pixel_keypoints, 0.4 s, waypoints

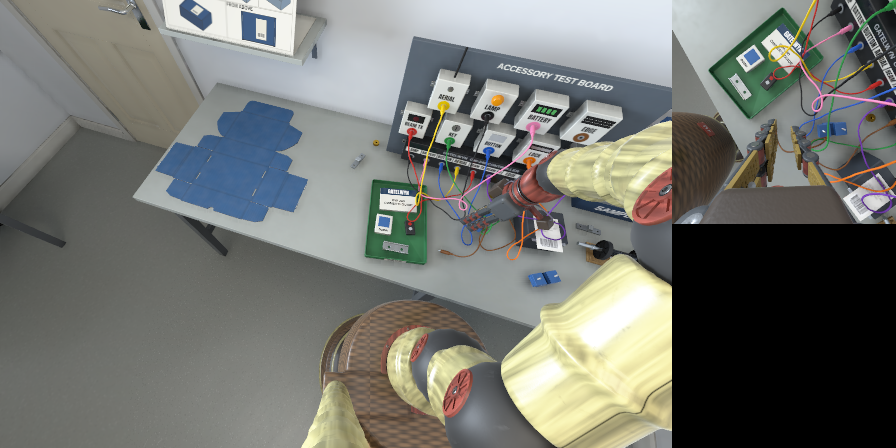R 376 -13 788, -14 29 95, 71 -64 30, 22. Base. Camera 907, 0 -43 -90

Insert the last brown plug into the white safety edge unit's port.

R637514651612541626615523628 B500500500
